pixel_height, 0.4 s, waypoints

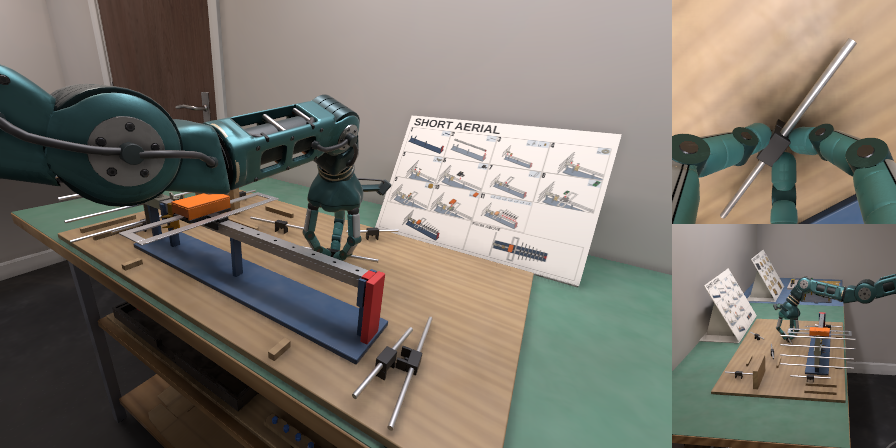R 9 277 541, 0 100 0, -20 0 -98, 13, tips 0 -20 153, 11 6 152, -10 6 150. Base. Camera 315, 2 38 93, 100 -5 0

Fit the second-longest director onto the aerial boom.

R332245049500500500487t500511495i493492495m502497499 B500500500
